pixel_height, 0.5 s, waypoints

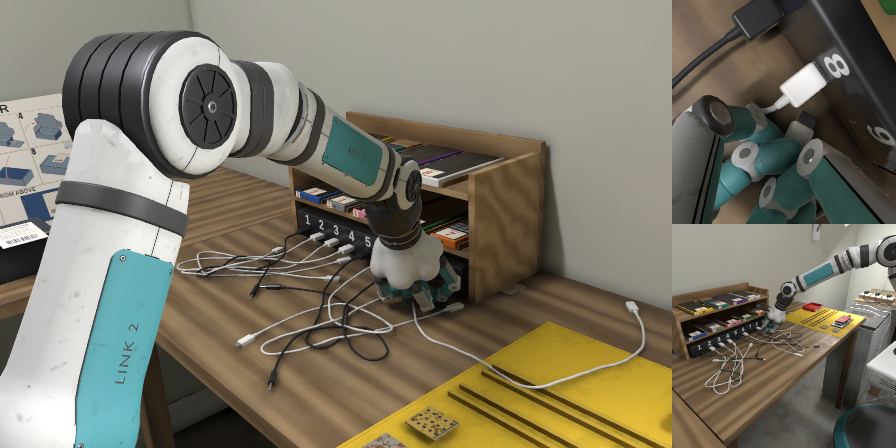R 92 462 902, 18 89 42, 67 20 -72, 14, tips 0 -13 133, -20 7 91, 9 15 132, 14 0 116, 11 -11 115. Base. Camera 459, -2 34 94, 100 7 0

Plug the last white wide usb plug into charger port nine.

R417288017500500500487t500508494i500500503m497494496r499494495l502505495 B500500500
